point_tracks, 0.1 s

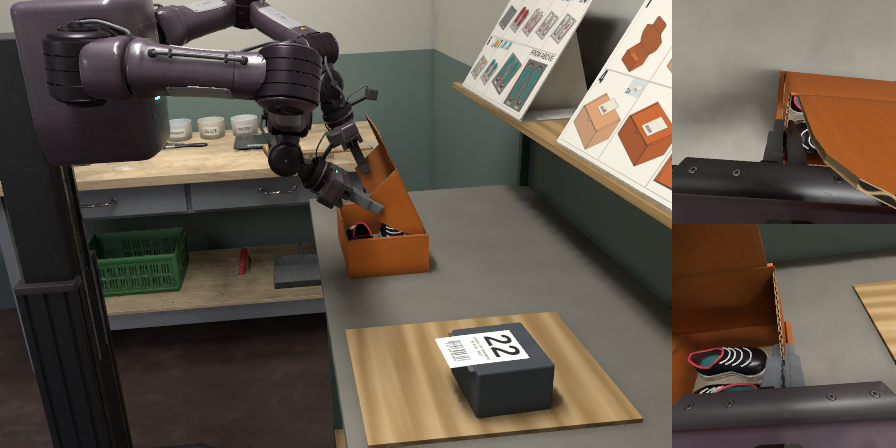R 80 -34 1299, 85 46 26, 7 38 -92, 2. L 65 -128 1480, 43 82 37, 11 36 -93, 2. Base. Camera 1449, -5 -93 -37
0: (323.5, 177.5, 1.269)
1: (373.9, 204.1, 1.310)
2: (375.3, 207.9, 1.289)
10: (340.7, 120.7, 1.435)
11: (364.0, 168.2, 1.470)
12: (362.6, 165.5, 1.490)
base: (0.000, 0.000, 0.000)

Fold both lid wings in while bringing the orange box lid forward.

0: (316.3, 193.1, 1.280)
1: (370.6, 212.2, 1.314)
2: (371.8, 215.9, 1.295)
10: (328.3, 131.9, 1.443)
11: (358.4, 175.1, 1.475)
12: (357.2, 172.6, 1.494)
